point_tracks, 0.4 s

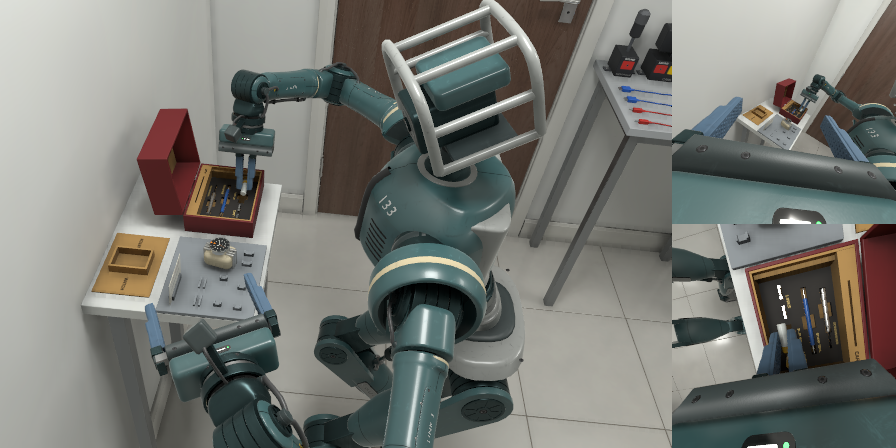R -197 -88 1356, -11 91 41, -99 -11 -4, 11. L -160 91 756, -39 -56 73, 92 -28 27, 110. Base. Camera 946, 9 -72 -68
0: (246.8, 128.3, 1.307)
1: (250.9, 183.0, 1.357)
2: (236.6, 181.4, 1.355)
10: (228.0, 372.5, 0.669)
11: (253.5, 282.7, 0.774)
12: (147.5, 316.4, 0.738)
base: (0.000, 0.000, 0.000)

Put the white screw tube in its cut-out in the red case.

0: (243.7, 132.9, 1.324)
1: (247.7, 186.7, 1.373)
2: (234.6, 185.3, 1.373)
10: (228.1, 372.7, 0.668)
11: (253.6, 282.8, 0.774)
12: (147.6, 316.5, 0.738)
